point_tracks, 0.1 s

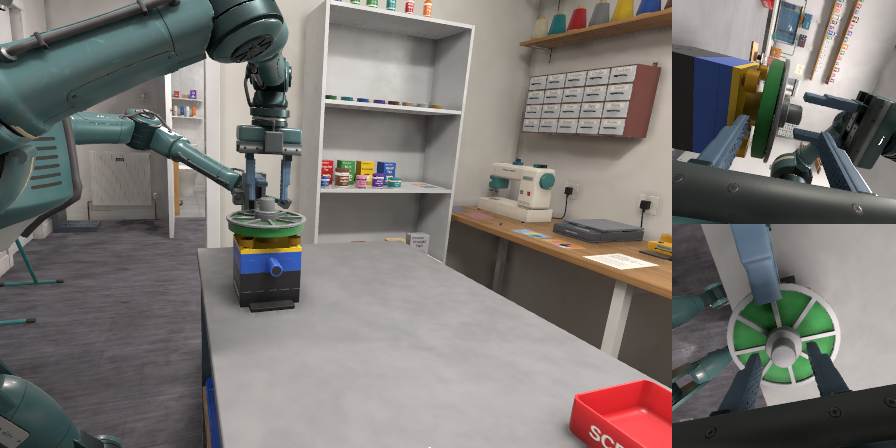R -127 -57 766, -6 97 22, 94 -2 35, 50. L -153 -39 840, 34 23 -91, 7 -97 -22, 76. Base. Camera 323, 6 -97 -22
0: (268.6, 126.1, 0.740)
1: (247.7, 192.2, 0.754)
2: (285.1, 192.5, 0.778)
10: (250.9, 194.2, 0.949)
11: (260.8, 180.3, 0.829)
12: (259.3, 226.7, 0.850)
base: (0.000, 0.000, 0.000)

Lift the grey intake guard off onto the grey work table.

0: (268.3, 131.8, 0.742)
1: (247.6, 197.6, 0.756)
2: (284.9, 197.7, 0.780)
10: (251.8, 195.6, 0.932)
11: (262.3, 181.6, 0.812)
12: (260.7, 229.0, 0.833)
